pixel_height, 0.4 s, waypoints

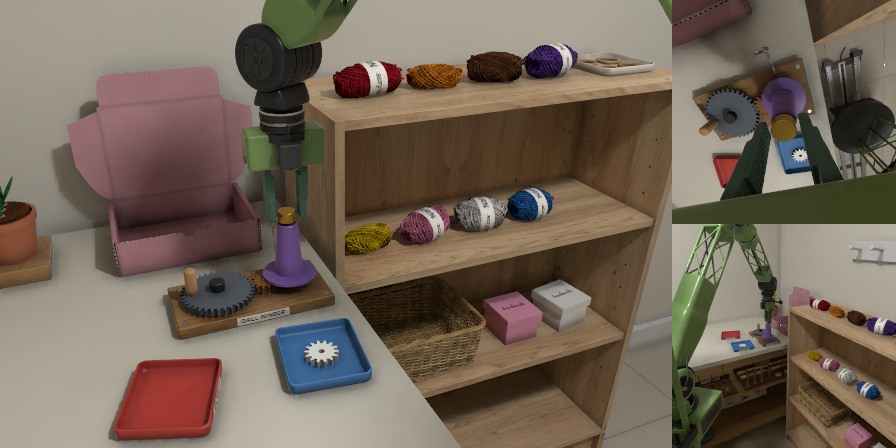R -77 395 813, 0 100 0, 95 0 31, 36. Base. Camera 531, 0 45 89, 100 1 0

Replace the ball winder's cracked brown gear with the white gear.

R286216137500575500499 B500500500
